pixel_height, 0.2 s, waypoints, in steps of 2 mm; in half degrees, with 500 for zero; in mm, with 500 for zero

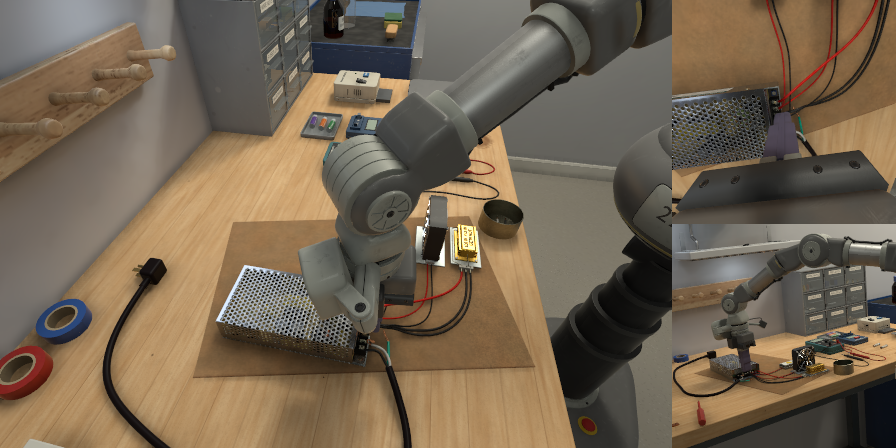R 44 417 260, 7 100 3, 99 -7 -14, 0. Camera 1360, -1 69 73, 100 1 0

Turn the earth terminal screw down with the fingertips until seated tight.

R371318470501500498500
